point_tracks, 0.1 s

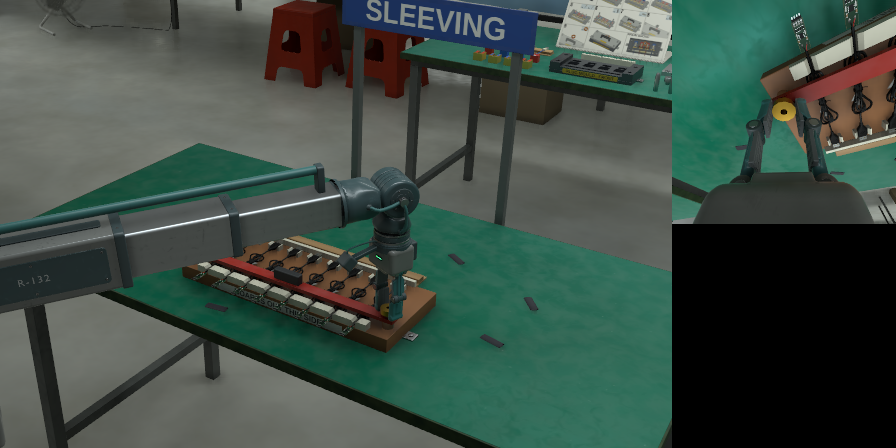R 95 150 1554, -1 89 45, -55 -38 74, 28. Base. Camera 903, 1 -89 -45
0: (390.2, 247.3, 1.500)
1: (395.8, 311.8, 1.536)
2: (379.8, 299.7, 1.572)
base: (0.000, 0.000, 0.000)

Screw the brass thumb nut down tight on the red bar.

0: (390.2, 247.2, 1.500)
1: (393.0, 309.9, 1.541)
2: (382.4, 301.3, 1.567)
